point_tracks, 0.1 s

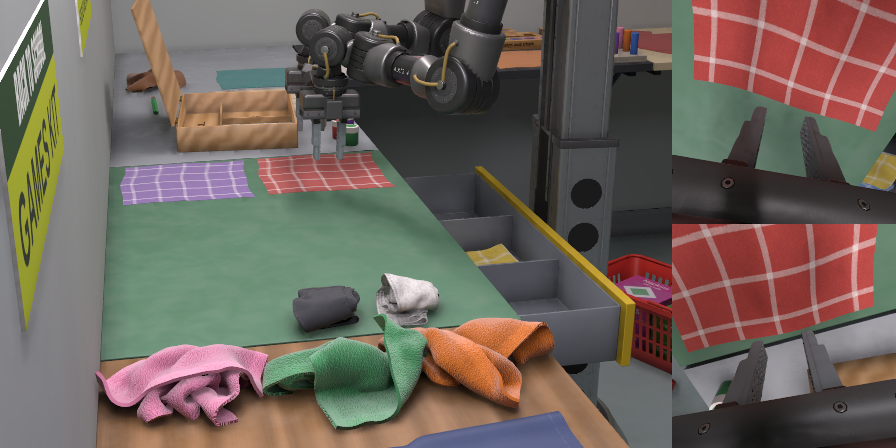R -54 -214 2234, -4 94 33, -99 2 -15, 36. L -15 -139 2021, -3 94 33, 98 -4 22, 35. Base. Camera 1437, -1 -94 -34
0: (311.4, 68.7, 2.194)
1: (322.6, 123.8, 2.238)
2: (297.1, 123.9, 2.230)
10: (329.0, 91.4, 1.981)
11: (340.9, 151.6, 2.027)
12: (313.5, 152.4, 2.015)
base: (0.000, 0.000, 0.000)

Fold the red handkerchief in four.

0: (308.3, 69.9, 2.179)
1: (319.5, 125.3, 2.224)
2: (294.0, 125.6, 2.214)
10: (329.3, 91.7, 1.979)
11: (341.1, 151.9, 2.025)
12: (313.8, 152.8, 2.013)
base: (-0.001, 0.000, -0.026)
